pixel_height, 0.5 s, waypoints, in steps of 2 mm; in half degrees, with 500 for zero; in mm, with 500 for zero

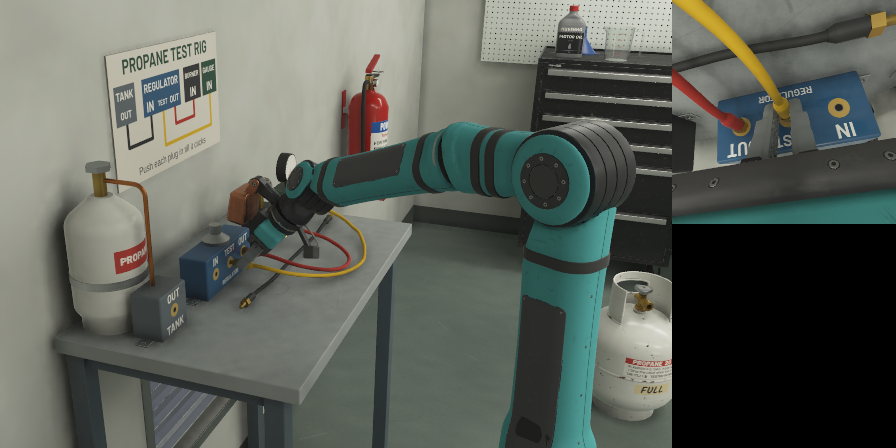R -171 596 1318, -61 77 21, -32 0 -95, 13. Camera 1499, 1 36 93, 100 -1 0

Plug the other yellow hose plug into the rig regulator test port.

R237258452500500501487
